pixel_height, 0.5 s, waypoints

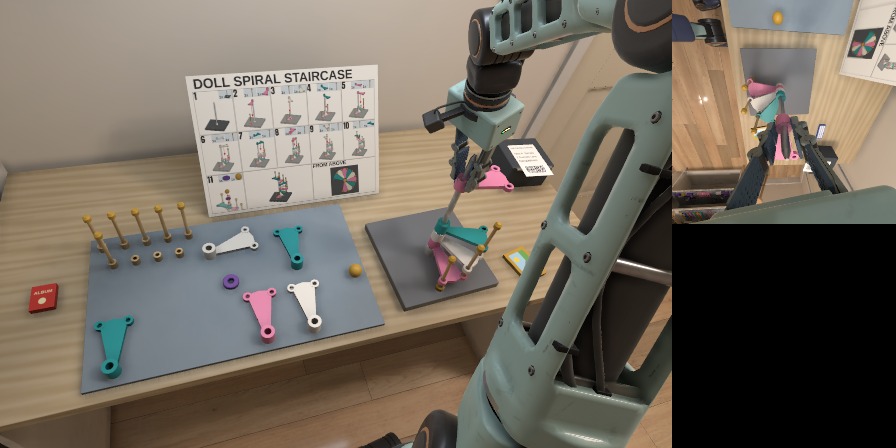R 285 512 554, 20 97 13, -56 0 83, 25. Base. Camera 770, 8 77 63, 99 -10 0

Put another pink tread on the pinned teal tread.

R448205175514499479495 B500500500
